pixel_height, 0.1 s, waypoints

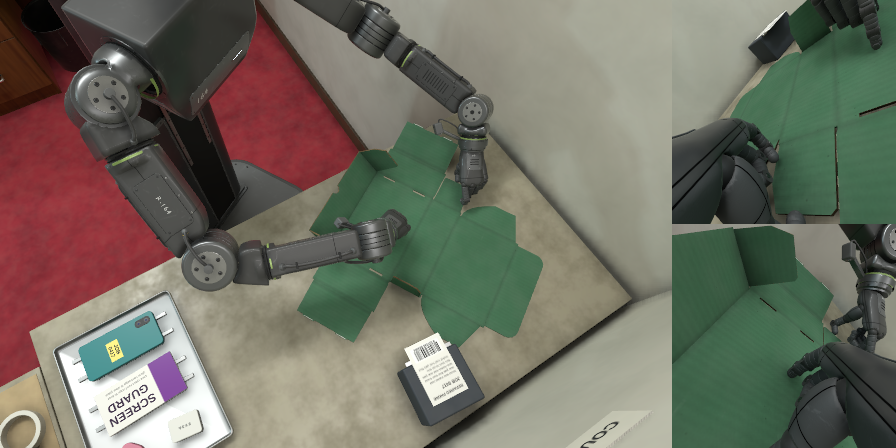R 138 939 386, 1 100 0, 62 -1 79, 61, tips 13 -11 103, 13 88 104, 6 36 62, -9 33 55, -18 33 50. L 326 947 500, 1 99 -14, -5 14 99, 32, tips 12 -9 91, 13 -70 92, 5 -37 63, -8 -33 55, -18 -33 50. Base. Camera 950, 2 92 40, 100 -3 0

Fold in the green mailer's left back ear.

R382234000501499501485t500515503i504487503m500500501r500500501l500500500 L458192004500500500499t501499500i500500500m500500500r500499500l500500501 B500500500
